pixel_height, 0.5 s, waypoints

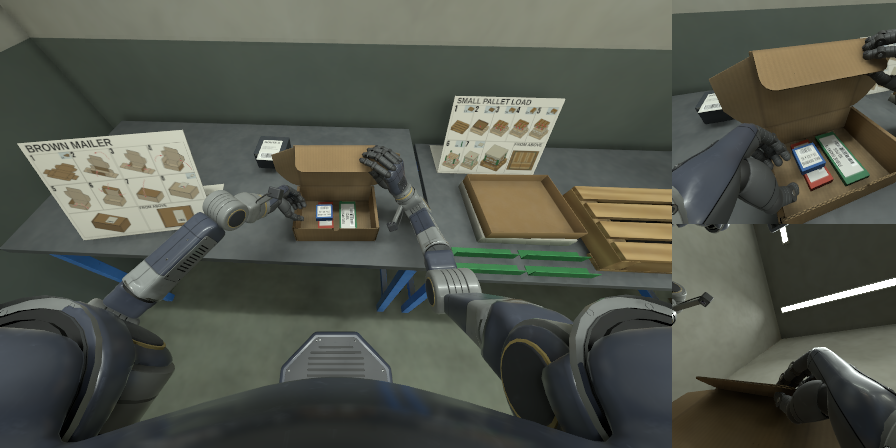R 80 432 485, -82 -20 54, 0 -94 -35, 0, tips 17 45 122, 21 58 125, 4 62 127, -13 64 124, -31 65 111. L -105 542 396, 54 84 2, 0 2 -100, 31, tips 15 -24 124, 21 -70 125, 4 -70 125, -12 -71 122, -28 -73 109. Base. Head 0 57. Camera 648, 0 84 54, 100 0 0

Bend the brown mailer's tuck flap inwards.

R367167210477499500502t500499500i500501500m500501500r500502500l501501500 L300211099498500500501t500500500i500501500m500501500r497499501l500500500 B500500500
